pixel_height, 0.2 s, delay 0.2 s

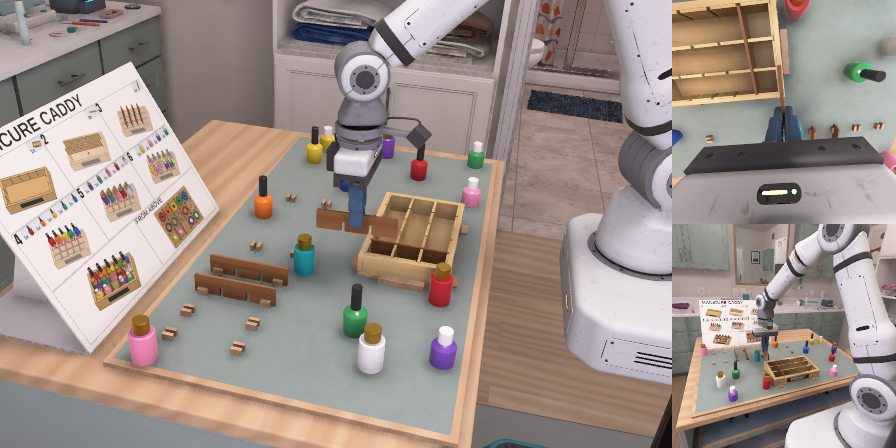R 52 489 874, 3 100 -2, -26 -1 -96, 3. Base. Camera 601, 2 50 87, 100 -4 0

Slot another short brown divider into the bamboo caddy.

R404208102500500498497 B500500500
